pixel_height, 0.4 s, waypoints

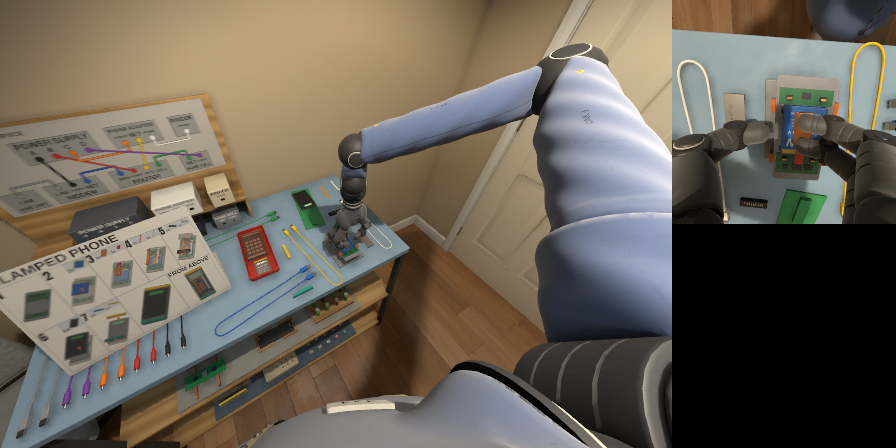R 51 640 543, 0 100 1, -87 1 -50, 30, tips 0 -28 159, 15 25 159, -15 25 159. Base. Head -15 45. Camera 693, 0 71 70, 100 0 0

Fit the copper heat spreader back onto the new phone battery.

R349242041500500500502t500500500i500501501m500501501 B500500500
